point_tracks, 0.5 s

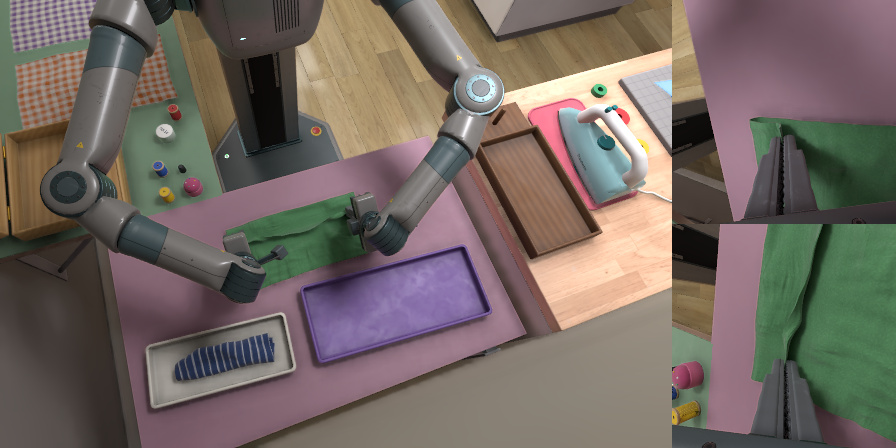R -238 53 1032, -24 -21 95, 24 93 27, 2. L 40 -33 1082, -24 -21 95, 24 93 27, 3. Base. Camera 1019, 6 -36 -93
0: (241.0, 258.4, 0.918)
1: (238.6, 240.1, 1.029)
2: (241.3, 248.3, 1.035)
10: (364.3, 219.6, 0.968)
11: (351.2, 214.4, 1.085)
12: (349.2, 206.3, 1.079)
base: (0.000, 0.000, 0.000)

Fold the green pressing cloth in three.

0: (237.3, 249.8, 0.893)
1: (240.0, 246.5, 1.013)
2: (244.1, 260.2, 1.010)
10: (364.2, 211.0, 0.944)
11: (356.5, 225.1, 1.060)
12: (352.3, 212.4, 1.063)
